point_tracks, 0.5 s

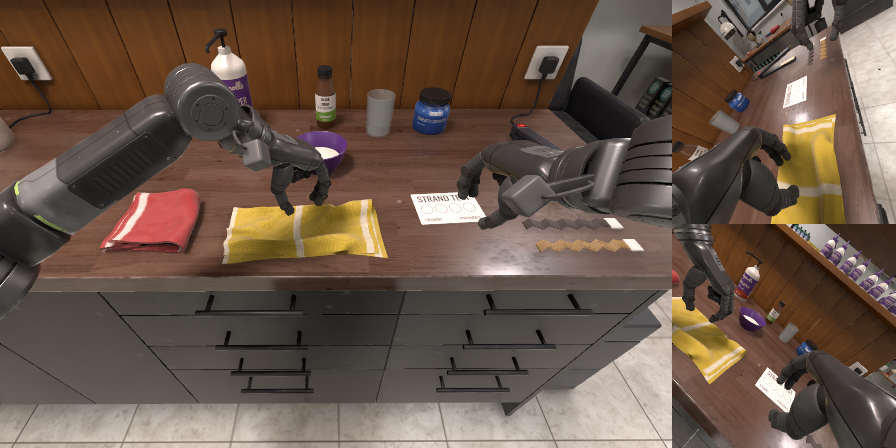R 198 -26 447, -7 49 87, -23 -85 47, 35, tips 15 22 124, 24 72 125, 6 72 126, -10 40 66, -21 39 60. L -56 -37 539, 2 71 71, -83 40 -38, 35, tips 15 -22 124, 24 -72 125, 6 -72 125, -10 -40 66, -22 -39 59. Base. Head 0 39. Camera 1333, 0 -72 -70
0: (528.0, 143.8, 0.343)
1: (485.8, 221.5, 0.434)
2: (468.6, 188.6, 0.460)
3: (0.015, 0.022, 0.124)
4: (0.024, 0.072, 0.125)
5: (0.006, 0.072, 0.126)
6: (-0.010, 0.040, 0.066)
7: (-0.021, 0.039, 0.060)
10: (294.0, 137.3, 0.454)
11: (287.5, 207.4, 0.528)
12: (316.0, 195.1, 0.549)
13: (0.015, -0.022, 0.124)
14: (0.024, -0.072, 0.125)
15: (0.006, -0.072, 0.125)
16: (-0.010, -0.040, 0.066)
17: (-0.022, -0.039, 0.059)
base: (0.000, 0.000, 0.000)
head: (-0.002, 0.681)

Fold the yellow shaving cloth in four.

0: (616.5, 153.5, 0.302)
1: (543.5, 230.3, 0.400)
2: (523.0, 192.5, 0.421)
3: (0.015, 0.022, 0.125)
5: (0.006, 0.072, 0.125)
6: (-0.011, 0.040, 0.066)
10: (325.9, 137.9, 0.460)
11: (312.3, 204.2, 0.539)
12: (343.5, 198.3, 0.549)
14: (0.024, -0.071, 0.125)
15: (0.006, -0.071, 0.125)
17: (-0.021, -0.039, 0.059)
